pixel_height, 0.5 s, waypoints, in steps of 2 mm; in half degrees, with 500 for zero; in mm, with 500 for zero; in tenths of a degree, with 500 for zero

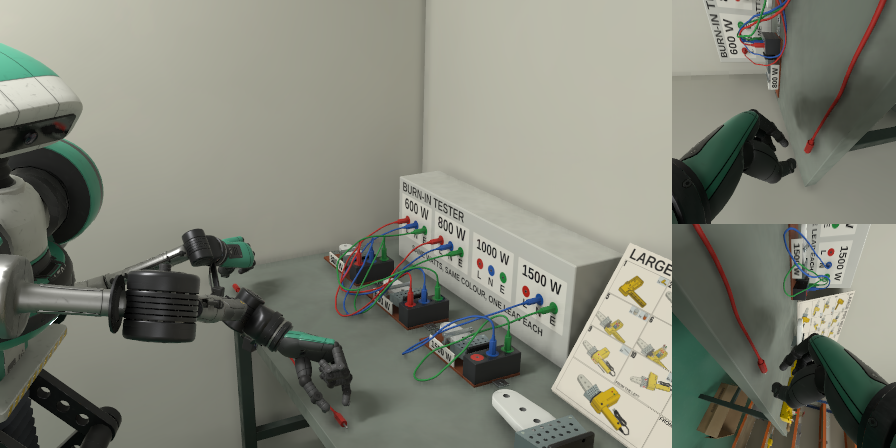R -15 714 1092, 34 65 -68, 91 -4 41, 11, tips 15 29 124, 15 65 126, 6 43 74, -10 40 66, -21 39 60. L -255 707 1635, -27 65 71, -91 6 -41, 10, tips 15 -29 125, 15 -65 126, 6 -43 74, -10 -40 66, -22 -39 59. Base. Camera 1559, -1 34 94, 100 2 0

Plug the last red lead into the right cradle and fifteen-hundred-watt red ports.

R337414405500500500499t501500500i500501500m500500500l500500500 L236287405499499501500t500500500i500501499m500500500r500500500l501500501 B500500500
